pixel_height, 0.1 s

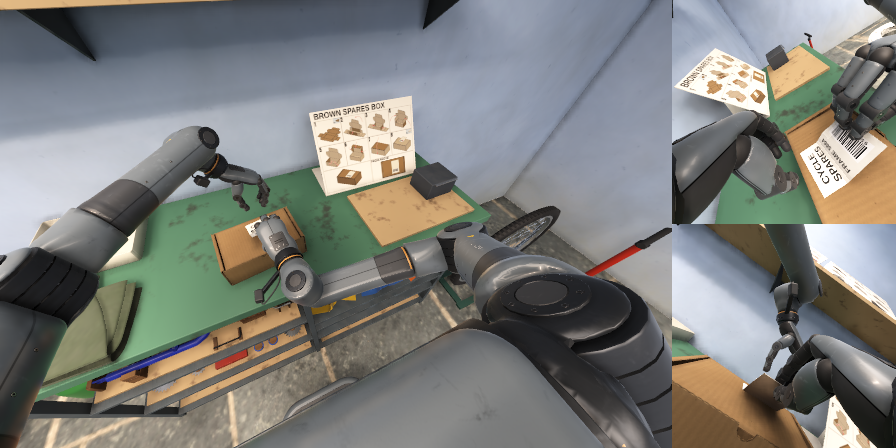R -197 478 385, -41 61 68, -31 -79 52, 0, tips 17 37 123, 24 50 124, 6 51 124, -13 48 120. L -246 474 484, 0 99 -10, -84 -6 -53, 31, tips 17 -23 124, 26 -70 124, 6 -71 125, -15 -71 121. Base. Head -24 50. Camera 608, 0 76 65, 100 0 0

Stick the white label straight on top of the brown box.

R263232121502503501500t501508497i499495498m500497499r500500500 L253203134500500500501t500499500i500500500m500501500r500501500
